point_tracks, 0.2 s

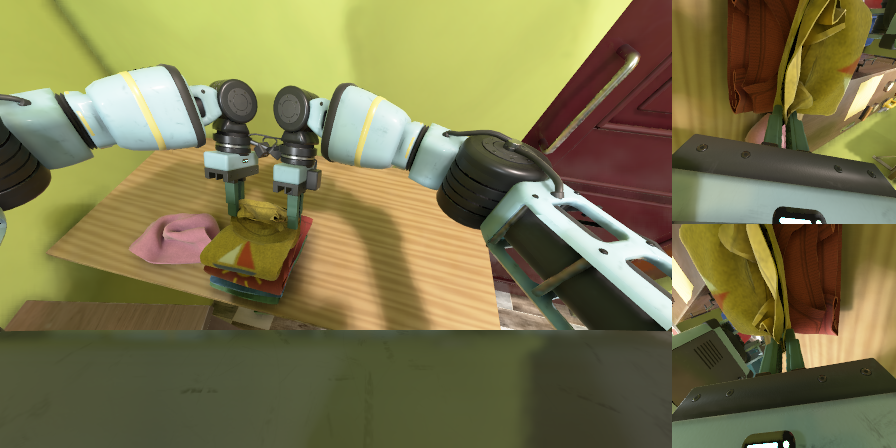R -87 -5 470, -12 92 38, 20 -36 91, 7. L -218 -32 487, -13 92 38, -19 35 -92, 7. Base. Head 0 56. Camera 485, 0 -56 -83
0: (296.7, 162.4, 0.424)
1: (291.0, 223.0, 0.457)
2: (295.7, 218.6, 0.482)
10: (232.8, 151.0, 0.442)
11: (231.1, 210.0, 0.475)
12: (238.5, 206.5, 0.500)
base: (0.000, 0.000, 0.000)
head: (0.000, 0.976)

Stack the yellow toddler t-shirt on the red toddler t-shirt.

0: (296.7, 162.5, 0.424)
1: (288.9, 225.0, 0.448)
2: (297.4, 217.1, 0.492)
10: (232.9, 151.0, 0.442)
11: (228.0, 211.5, 0.465)
12: (241.2, 205.2, 0.509)
head: (0.000, 0.974)
